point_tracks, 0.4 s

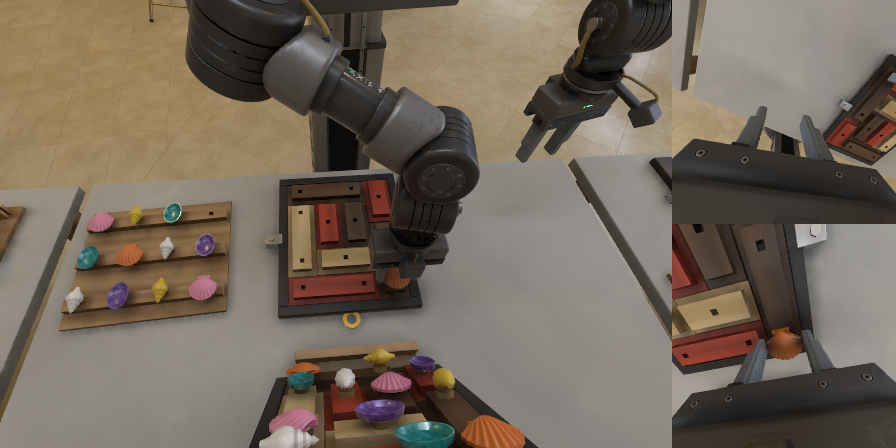R 108 88 606, -1 55 84, 100 -6 6, 49. L 342 -125 577, -1 54 84, -95 27 -18, 47. Camera 1393, 1 -54 -84
0: (409.1, 238.0, 0.506)
1: (376.7, 274.0, 0.604)
2: (415.3, 271.1, 0.608)
10: (581.0, 86.1, 0.476)
11: (520.5, 153.3, 0.570)
12: (554.0, 144.3, 0.583)

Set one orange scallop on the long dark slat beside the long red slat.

0: (407.6, 241.5, 0.513)
1: (377.0, 276.4, 0.612)
2: (413.0, 273.7, 0.615)
10: (580.9, 86.0, 0.476)
11: (520.4, 153.2, 0.570)
12: (553.9, 144.2, 0.583)
